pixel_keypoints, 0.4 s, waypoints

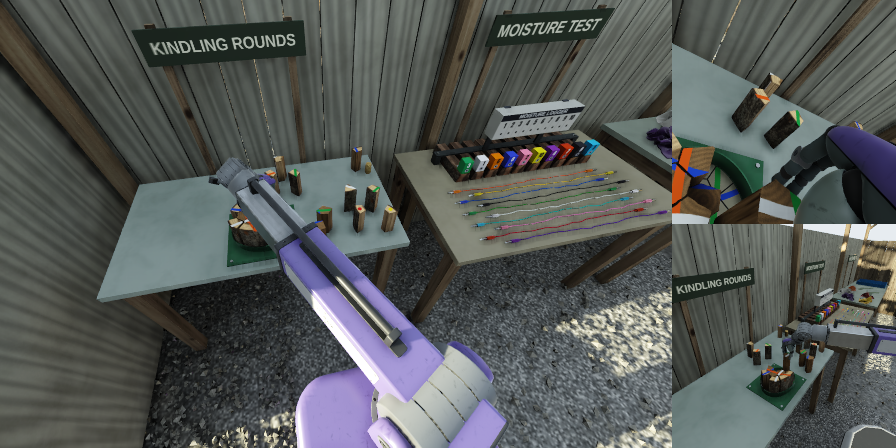R -254 -83 922, 0 65 76, 24 -74 63, 37, tips 16 20 122, 24 72 123, 6 72 123, -8 29 64, -17 31 57. Base. Head -12 50. Camera 874, 0 -64 -77

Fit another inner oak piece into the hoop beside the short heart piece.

R421434556425480548430469540t504537485i498479495m500480493r499500499l501500501 B500500500
